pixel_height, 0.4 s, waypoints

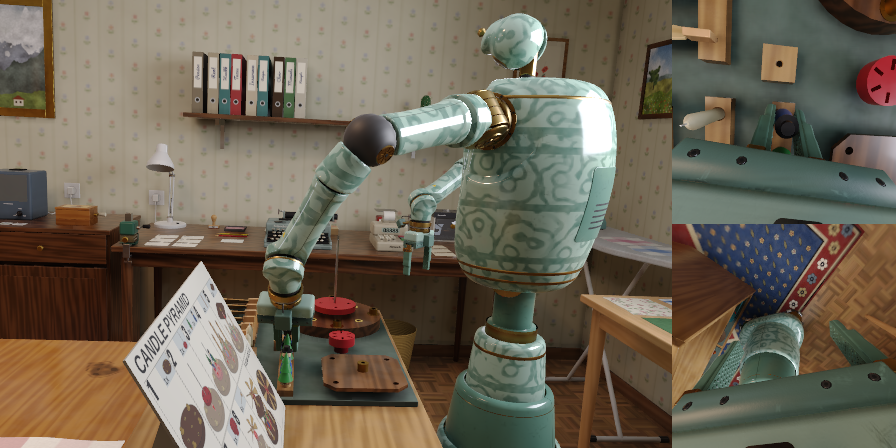R 277 398 1726, -1 100 0, 62 1 78, 110. L -81 437 1124, 2 93 37, 100 0 -7, 22. Base. Camera 483, 1 15 99, 100 -5 0

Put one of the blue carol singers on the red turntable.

R416267085500500500500 L287331072500500500478
